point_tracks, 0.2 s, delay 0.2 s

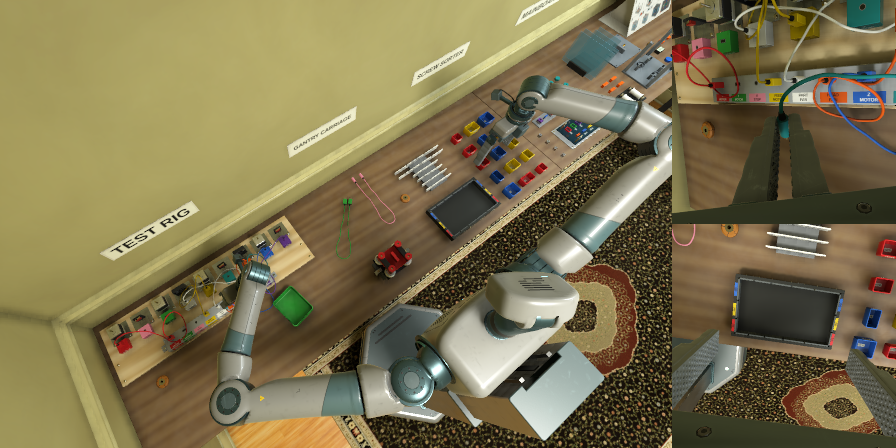R 529 -246 1146, 0 40 92, 81 -54 24, 128. L -381 278 1182, -56 50 67, 61 -30 73, 11. Base. Camera 1353, 0 -40 -92
0: (507.9, 126.6, 1.036)
1: (475.8, 161.0, 1.128)
2: (506.4, 139.6, 1.163)
10: (238.3, 290.1, 1.102)
11: (229.4, 300.6, 1.193)
12: (221.9, 304.7, 1.171)
base: (0.000, 0.000, 0.000)

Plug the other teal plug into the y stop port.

0: (507.8, 126.6, 1.037)
1: (475.7, 161.0, 1.129)
2: (506.3, 139.6, 1.164)
10: (244.4, 273.7, 1.154)
11: (224.4, 277.5, 1.227)
12: (222.0, 282.1, 1.214)
